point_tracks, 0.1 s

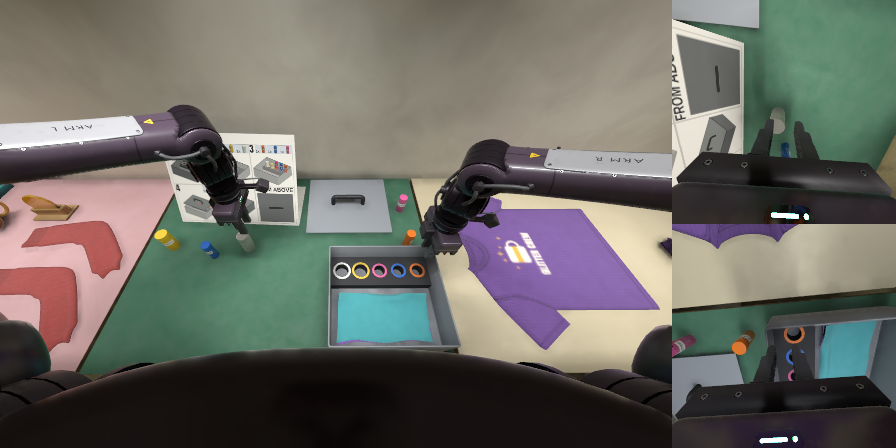R 248 68 604, 0 57 82, 0 82 -57, 22. L -252 2 619, -1 57 82, 0 82 -57, 29. Base. Head 0 55. Camera 661, 0 -57 -82
0: (444.7, 222.8, 0.506)
1: (425.1, 241.4, 0.616)
2: (428.7, 255.1, 0.592)
10: (227.0, 194.2, 0.520)
11: (241.8, 231.1, 0.605)
12: (245.8, 216.6, 0.633)
base: (0.000, 0.000, 0.000)
head: (-0.001, 0.959)

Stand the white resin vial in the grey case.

0: (444.4, 222.7, 0.506)
1: (424.8, 241.3, 0.616)
2: (428.4, 255.0, 0.593)
10: (222.4, 199.0, 0.543)
11: (236.8, 237.0, 0.622)
12: (242.6, 216.5, 0.662)
